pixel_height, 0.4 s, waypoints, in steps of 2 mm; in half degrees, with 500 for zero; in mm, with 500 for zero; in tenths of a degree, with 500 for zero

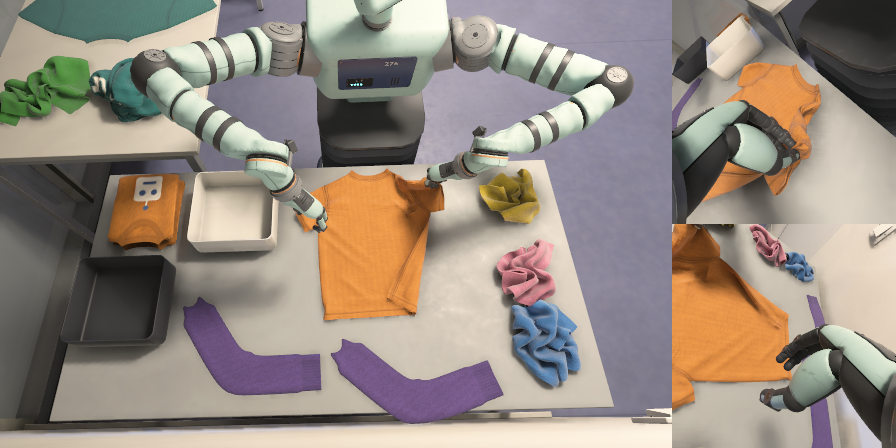R -86 823 402, -15 99 9, 82 17 -54, 36, tips 12 15 104, 18 64 105, 3 64 106. L 241 936 559, 14 97 19, 99 -15 7, 0, tips 14 -35 103, 17 -47 105, 3 -45 104. Base. Camera 1797, -3 91 42, 100 3 0

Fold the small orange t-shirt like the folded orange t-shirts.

R308216487500500500501t500500500i500500500m500499500 L442180429504504498500t501489495i500508497m501502499 B500500500
